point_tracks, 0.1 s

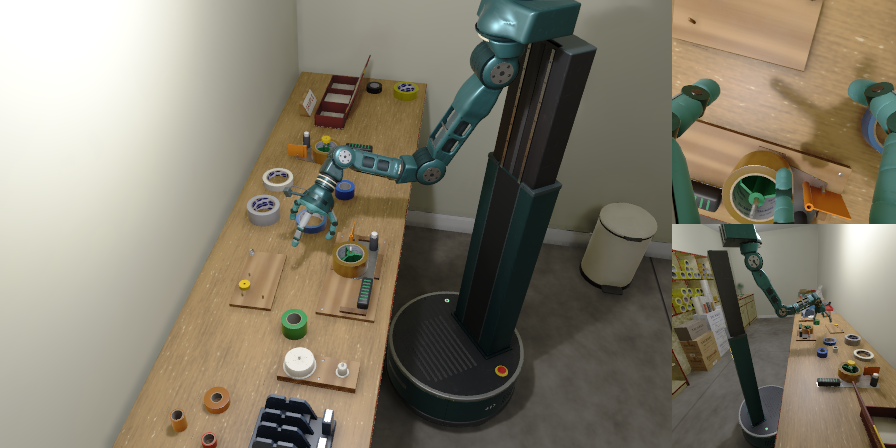R -87 20 1744, -32 77 55, 38 -43 82, 124, tips 0 -71 153, 61 35 152, -61 35 153. Base. Camera 1290, 1 -75 -66
0: (317.7, 197.5, 1.678)
1: (294.4, 241.2, 1.685)
2: (315.2, 219.5, 1.803)
3: (0.000, -0.071, 0.153)
4: (0.061, 0.035, 0.152)
5: (-0.061, 0.035, 0.153)
base: (0.000, 0.000, 0.000)

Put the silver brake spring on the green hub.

0: (317.7, 197.3, 1.678)
1: (294.4, 241.1, 1.685)
2: (315.3, 219.2, 1.804)
4: (0.061, 0.036, 0.152)
5: (-0.060, 0.035, 0.153)
base: (0.055, -0.001, -0.044)
